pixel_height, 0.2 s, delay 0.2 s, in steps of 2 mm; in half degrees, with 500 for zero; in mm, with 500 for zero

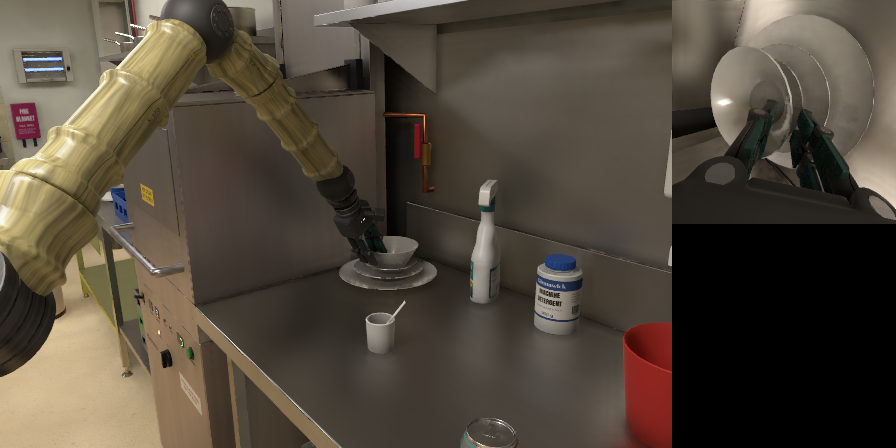R 73 443 1316, 36 86 36, -61 51 -61, 29. Camera 1425, -1 27 96, 100 4 0

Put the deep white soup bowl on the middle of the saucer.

R364238511500500500505
